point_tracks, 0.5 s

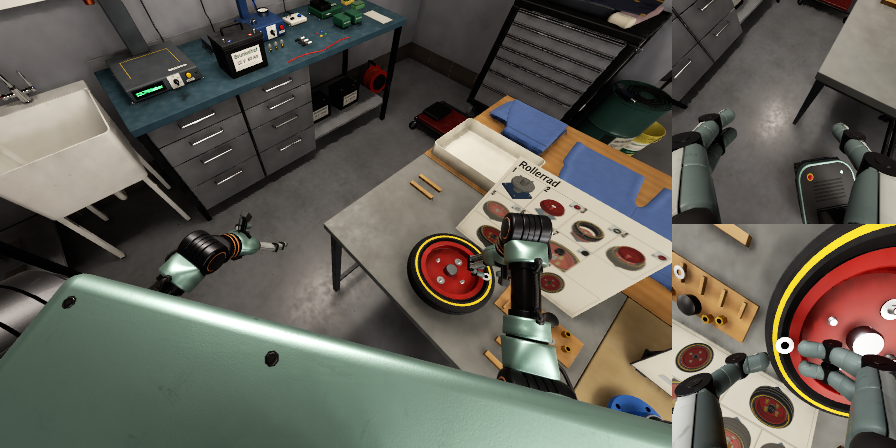R 439 142 709, 18 55 81, -94 -14 31, 27, tips 0 -23 130, 12 21 131, -12 22 131. L -211 39 730, 25 -8 97, 92 34 -21, 107, tips 0 63 145, 12 -61 147, -12 -62 147. Base. Camera 797, 0 -51 -86
0: (503.6, 253.7, 0.611)
1: (497.6, 274.3, 0.702)
2: (478.9, 271.0, 0.716)
3: (0.000, -0.023, 0.130)
4: (0.012, 0.021, 0.131)
5: (-0.012, 0.022, 0.131)
10: (238.1, 242.4, 0.614)
11: (282.3, 243.9, 0.717)
12: (245.4, 228.8, 0.743)
13: (0.000, 0.063, 0.145)
14: (0.012, -0.061, 0.147)
15: (-0.012, -0.062, 0.147)
base: (0.000, 0.000, 0.000)

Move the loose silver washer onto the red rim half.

0: (502.2, 255.4, 0.618)
1: (496.4, 275.6, 0.709)
2: (478.0, 272.4, 0.723)
5: (-0.012, 0.023, 0.130)
10: (238.1, 242.5, 0.614)
11: (282.3, 243.9, 0.717)
12: (245.4, 228.8, 0.743)
15: (-0.012, -0.062, 0.146)
